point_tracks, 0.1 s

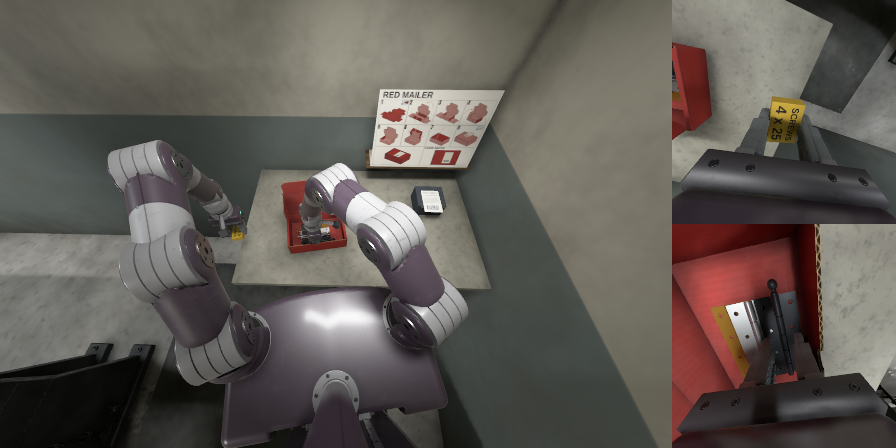R -84 65 931, 0 51 86, 15 85 -50, 29. L -365 26 834, 1 52 86, -99 13 -7, 40. Base. Camera 861, -1 -51 -86
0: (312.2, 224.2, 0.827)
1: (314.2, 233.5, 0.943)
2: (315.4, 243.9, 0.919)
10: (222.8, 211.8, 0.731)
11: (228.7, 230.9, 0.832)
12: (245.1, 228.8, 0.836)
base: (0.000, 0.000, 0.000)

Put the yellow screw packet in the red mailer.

0: (311.6, 220.9, 0.809)
1: (313.6, 231.1, 0.925)
2: (314.8, 241.6, 0.900)
10: (222.8, 211.8, 0.731)
11: (230.0, 230.7, 0.832)
12: (243.8, 229.0, 0.835)
